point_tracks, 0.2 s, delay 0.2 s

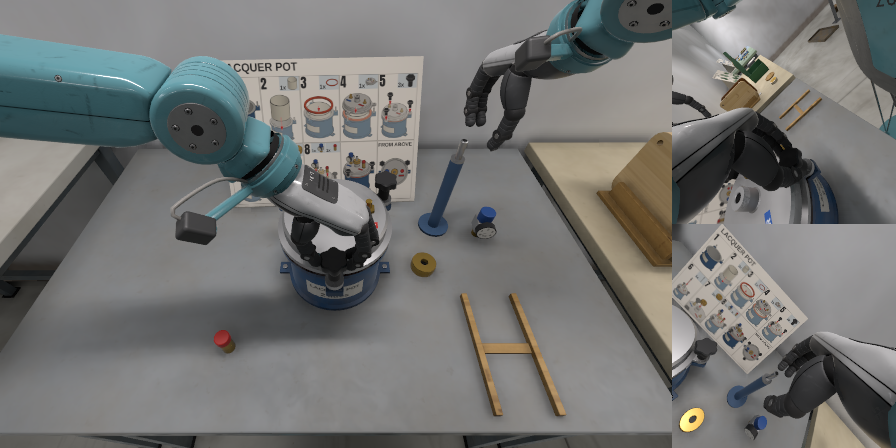R 210 -135 433, 0 64 77, -16 -76 63, 42, tips 15 18 124, 21 75 125, 4 75 126. L -3 44 390, 0 64 77, -100 0 0, 29, tips 15 -24 124, 21 -68 125, 4 -68 125. Base. Head 0 50. Camera 1279, 0 -64 -77
0: (524.0, 33.0, 0.340)
1: (494.2, 140.7, 0.413)
2: (473.7, 115.8, 0.452)
3: (0.015, 0.018, 0.124)
4: (0.021, 0.075, 0.125)
5: (0.004, 0.075, 0.126)
10: (332.4, 189.1, 0.298)
11: (313.9, 257.6, 0.390)
12: (352.0, 257.7, 0.390)
13: (0.015, -0.024, 0.124)
14: (0.021, -0.068, 0.125)
15: (0.004, -0.068, 0.125)
base: (0.000, 0.000, 0.000)
head: (-0.002, 0.874)

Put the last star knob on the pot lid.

0: (524.0, 33.1, 0.340)
1: (494.2, 140.7, 0.413)
2: (473.7, 115.7, 0.452)
10: (332.8, 191.3, 0.301)
11: (320.1, 258.8, 0.393)
12: (346.4, 258.9, 0.393)
13: (0.016, -0.041, 0.120)
14: (0.020, -0.057, 0.122)
15: (0.004, -0.063, 0.124)
